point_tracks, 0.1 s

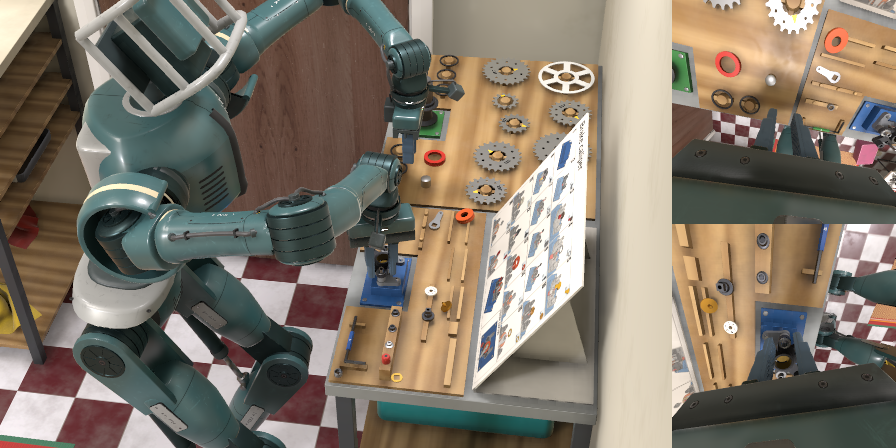R 79 77 1948, 5 77 63, -99 13 -8, 26. L 138 -135 2107, 5 74 67, -18 66 -72, 21. Base. Camera 1428, -5 -74 -67
0: (379.0, 213.4, 1.872)
1: (393.6, 265.3, 1.950)
2: (367.6, 268.9, 1.946)
10: (408.4, 99.1, 2.027)
11: (407.1, 157.9, 2.092)
12: (410.0, 144.4, 2.122)
base: (0.000, 0.000, 0.000)

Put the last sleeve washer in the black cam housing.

0: (379.1, 212.8, 1.871)
1: (393.7, 264.8, 1.949)
2: (367.6, 268.3, 1.945)
10: (408.3, 99.1, 2.027)
11: (406.9, 157.9, 2.092)
12: (409.9, 144.4, 2.122)
